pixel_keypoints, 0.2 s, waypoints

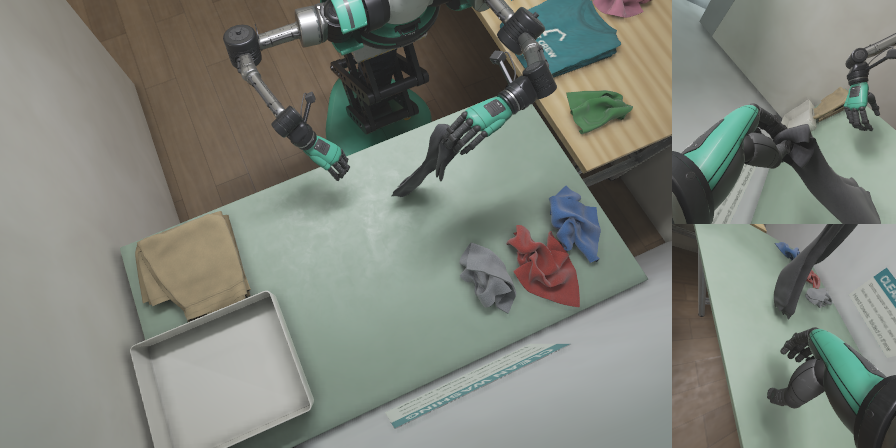R -17 -180 1187, 2 28 96, 93 35 -12, 60, tips 15 9 124, 21 84 126, 4 84 125, -12 85 122, -27 87 109. L 276 -199 953, -46 52 72, 71 -27 65, 0, tips 17 -48 120, 21 -63 126, 4 -60 125, -12 -54 122, -27 -56 109. Base. Camera 1206, -2 -29 -96

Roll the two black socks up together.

R492380500480401501507416500t500500500i500500500m500500500r500500500l500499500 L647322516614376514609377514t501480489i499522491m500508496r500500500l500500500
